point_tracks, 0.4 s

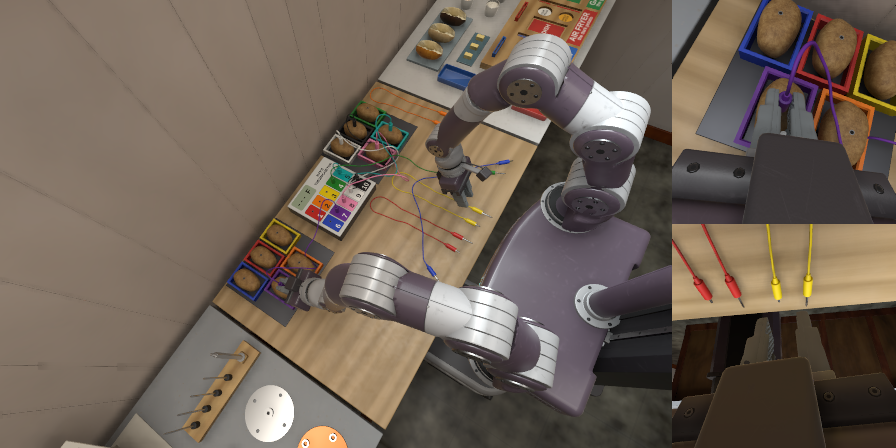R 359 -72 980, 48 56 67, 49 -81 32, 26. L -144 170 973, -64 3 77, 36 -88 33, 12. Base. Camera 1017, -12 -38 -92
0: (452.9, 168.5, 0.899)
1: (460.8, 203.6, 0.973)
2: (466.9, 190.8, 0.988)
10: (307.9, 289.8, 0.881)
11: (285.1, 279.4, 0.978)
12: (280.5, 290.0, 0.968)
base: (0.000, 0.000, 0.000)

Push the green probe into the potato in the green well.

0: (465.8, 141.5, 0.932)
1: (475.6, 174.6, 1.008)
2: (479.3, 161.6, 1.023)
10: (307.9, 289.7, 0.881)
11: (284.3, 281.2, 0.977)
12: (281.4, 288.0, 0.970)
